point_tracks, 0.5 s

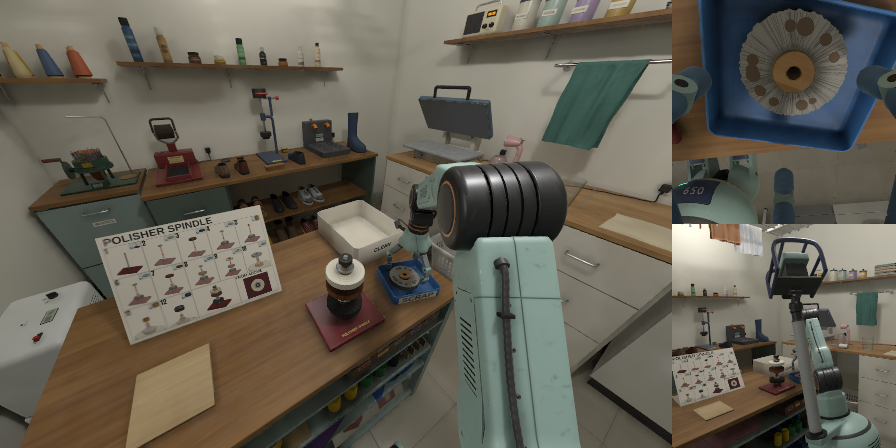R 241 142 741, 0 84 54, 99 6 -9, 112, tips 0 -64 146, 56 32 147, -56 32 147. Base. Camera 613, 0 -84 -54
0: (414.9, 236.5, 0.676)
1: (387.6, 264.3, 0.747)
2: (428.5, 267.3, 0.735)
3: (0.000, -0.064, 0.146)
4: (0.056, 0.032, 0.147)
5: (-0.056, 0.032, 0.147)
base: (0.000, 0.000, 0.000)

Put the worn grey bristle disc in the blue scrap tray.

0: (424.3, 233.0, 0.587)
1: (392.4, 265.0, 0.657)
2: (439.0, 268.5, 0.645)
5: (-0.056, 0.033, 0.147)
